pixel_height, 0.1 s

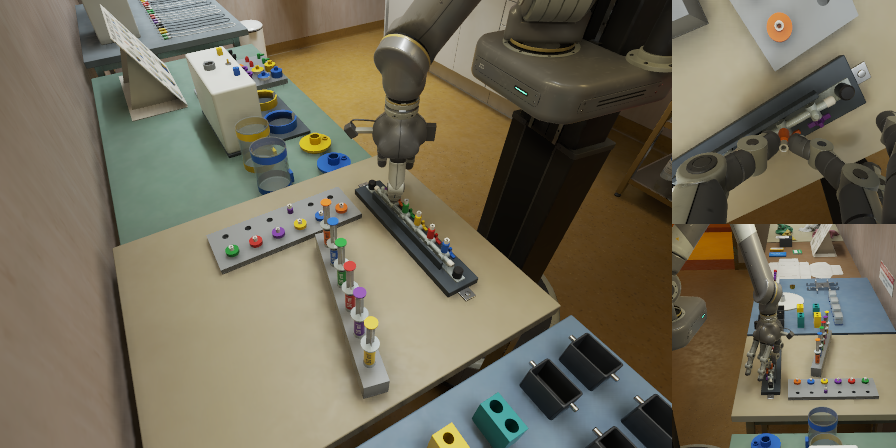R 104 521 628, 0 100 -1, 13 1 99, 6, tips 0 -16 175, 30 99 175, 0 14 177, -30 96 176. Base. Camera 599, -3 70 71, 100 4 0

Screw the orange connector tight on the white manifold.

R394187078500549500494t500518492i500497501m500473487r500498501 B500500500
